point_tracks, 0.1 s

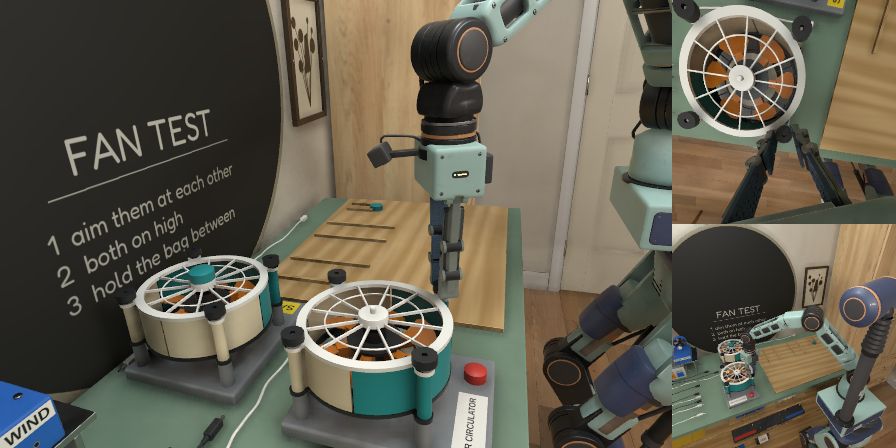R 145 70 587, 6 93 36, -7 -36 93, 27. Base. Camera 442, -6 -93 -36
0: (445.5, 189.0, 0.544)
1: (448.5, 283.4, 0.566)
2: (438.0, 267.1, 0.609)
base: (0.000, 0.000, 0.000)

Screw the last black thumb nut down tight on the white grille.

0: (444.7, 189.8, 0.544)
1: (441.0, 279.2, 0.579)
2: (443.7, 272.3, 0.596)
